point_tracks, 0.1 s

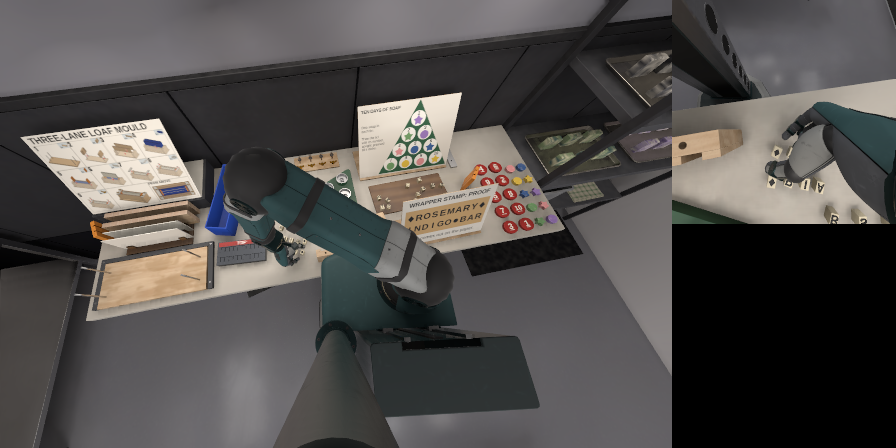R -140 110 871, 54 -9 84, -39 86 34, 26, tips 15 22 125, 14 82 126, 6 44 72. Base. Head -3 68. Camera 893, 0 -37 -93
0: (275.6, 258.3, 0.770)
1: (301.1, 246.4, 0.863)
2: (297.2, 256.0, 0.879)
3: (0.015, 0.022, 0.125)
4: (0.014, 0.082, 0.126)
5: (0.006, 0.044, 0.072)
base: (0.000, 0.000, 0.000)
head: (-0.046, 1.187)

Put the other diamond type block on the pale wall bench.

0: (280.8, 248.7, 0.755)
1: (306.5, 239.1, 0.847)
2: (302.5, 248.3, 0.862)
3: (0.015, 0.022, 0.124)
4: (0.015, 0.074, 0.126)
5: (0.006, 0.043, 0.075)
